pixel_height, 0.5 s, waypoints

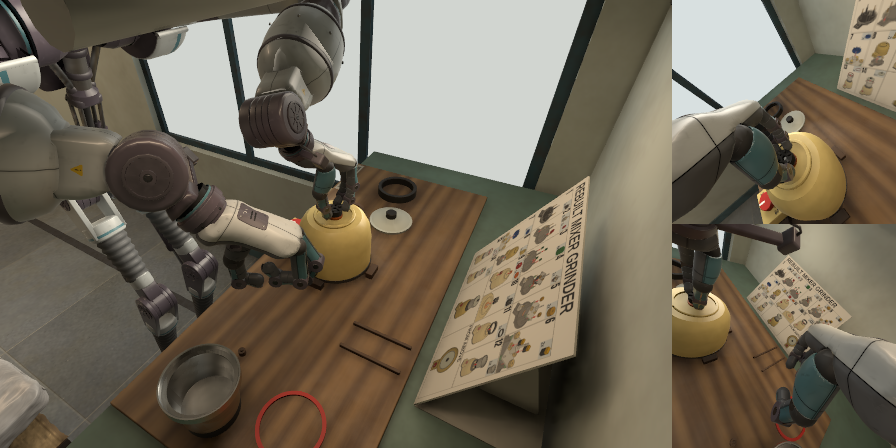R -97 432 394, 0 100 0, 100 0 1, 22, tips 24 29 133, 25 88 135, 9 54 93. L -10 459 643, 0 100 1, -66 1 -75, 24, tips 22 -35 153, 34 -79 155, 9 -80 154. Base. Camera 629, -1 62 78, 100 2 0

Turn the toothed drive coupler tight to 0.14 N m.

R277285197500500500499t500500500i500500500m500500500 L334205168500615501484t501488497i499505498m500505498 B500500500
